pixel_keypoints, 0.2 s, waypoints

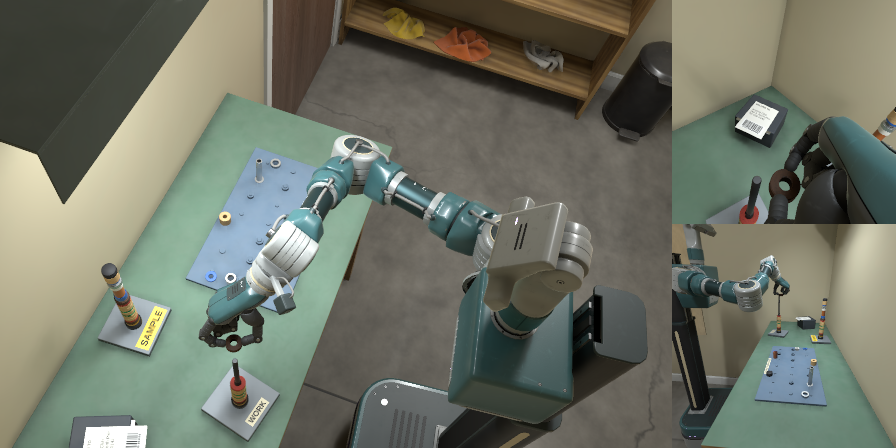R -180 215 1091, -3 81 58, -99 6 -14, 15, tips 18 26 107, 17 66 108, 6 46 63, -10 43 56, -22 42 51. Camera 1332, 10 -52 -85

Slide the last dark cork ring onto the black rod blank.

R393628489404702489393704491t498505498i501493497m500500500r500500500l501499501
